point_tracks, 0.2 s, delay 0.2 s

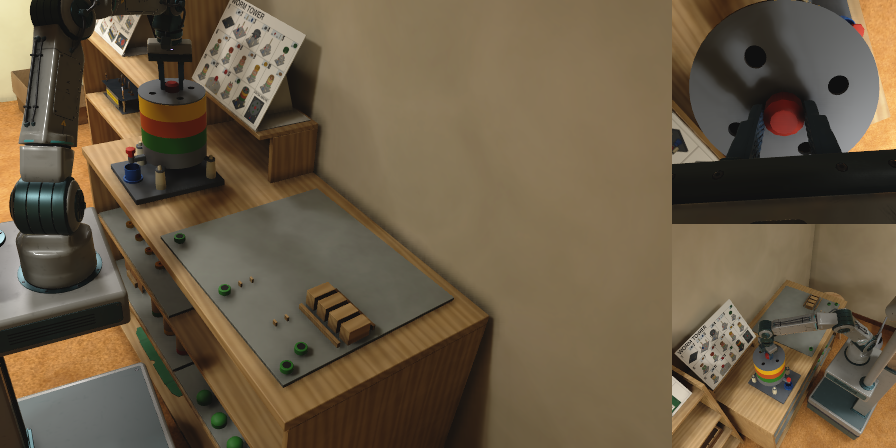R -448 -380 1612, -11 81 57, -97 5 -25, 36. Camera 942, 11 -82 -57
0: (168.6, 40.2, 1.544)
1: (181.6, 83.9, 1.619)
2: (160.2, 83.7, 1.605)

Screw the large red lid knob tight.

0: (168.6, 40.3, 1.544)
1: (183.8, 83.8, 1.622)
2: (157.9, 83.9, 1.603)
